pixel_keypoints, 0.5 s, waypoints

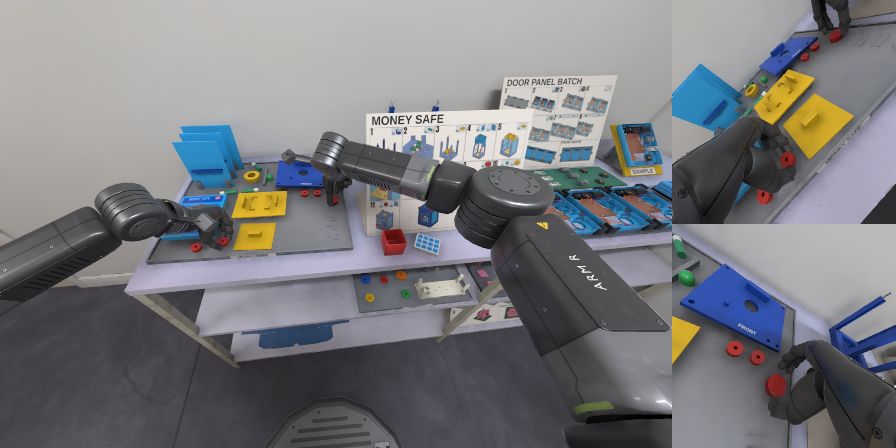R -10 -85 678, -2 68 73, 16 -72 68, 48, tips 15 15 124, 24 78 125, 6 78 125, -10 41 66, -21 39 60. L -285 41 566, 0 68 73, -17 72 -67, 17, tips 15 -30 124, 24 -61 125, 7 -62 125, -10 -43 56, -22 -42 51. Base. Head -4 38. Camera 471, 1 -68 -73

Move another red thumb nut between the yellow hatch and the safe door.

R496407510494469514498451504t500505500i500495500m500495500r500500500l500500500 L365472503384530512389519494t500493498i499504499m500503499r500501500l500500500 B500500500 E501499
